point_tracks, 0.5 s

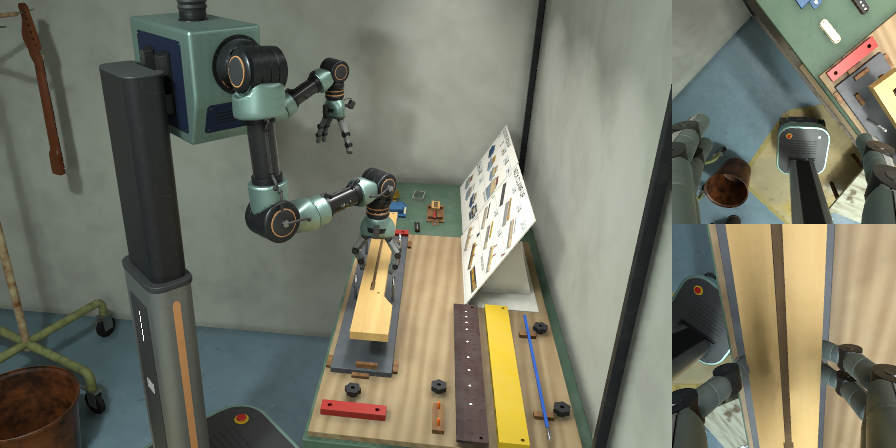R 109 111 1690, 1 91 42, 99 6 -14, 56, tips 0 -36 145, 12 36 146, -12 36 146. L -4 -259 2044, 0 91 42, 61 33 -72, 126, tips 0 75 145, 12 -74 147, -12 -74 147. Base. Camera 936, 0 -91 -42
0: (376.7, 224.0, 1.639)
1: (361.8, 263.9, 1.695)
2: (390.1, 265.7, 1.684)
3: (0.000, -0.036, 0.145)
4: (0.012, 0.036, 0.146)
5: (-0.012, 0.036, 0.146)
10: (333.6, 106.0, 1.993)
11: (347.9, 148.2, 1.992)
12: (320.3, 137.2, 2.097)
13: (0.000, 0.075, 0.145)
14: (0.012, -0.074, 0.147)
15: (-0.012, -0.074, 0.147)
base: (0.000, 0.000, 0.000)

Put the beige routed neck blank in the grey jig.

0: (375.3, 241.7, 1.661)
1: (363.2, 280.7, 1.716)
2: (385.7, 282.3, 1.707)
3: (0.000, -0.005, 0.135)
4: (0.012, 0.011, 0.140)
5: (-0.012, 0.011, 0.140)
10: (334.0, 106.1, 1.994)
11: (348.3, 148.3, 1.992)
12: (320.6, 137.3, 2.097)
